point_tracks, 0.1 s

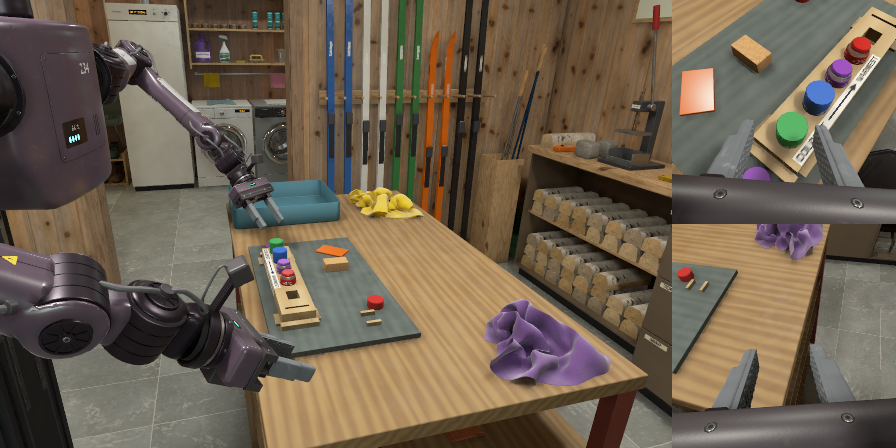R -55 177 596, 67 38 64, 56 31 -77, 45. L -174 -8 1218, 56 81 -18, -63 29 -72, 52. Base. Camera 1414, 1 -93 -36
0: (215.4, 339.2, 0.520)
1: (281.0, 346.2, 0.621)
2: (305.3, 373.3, 0.571)
10: (245.7, 184.4, 1.239)
11: (259.3, 224.0, 1.192)
12: (279.4, 216.3, 1.244)
base: (0.000, 0.000, 0.000)

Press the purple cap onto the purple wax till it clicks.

0: (215.3, 339.4, 0.520)
1: (280.9, 346.4, 0.621)
2: (305.2, 373.5, 0.571)
10: (250.7, 182.2, 1.267)
11: (258.0, 221.3, 1.211)
12: (280.9, 215.2, 1.255)
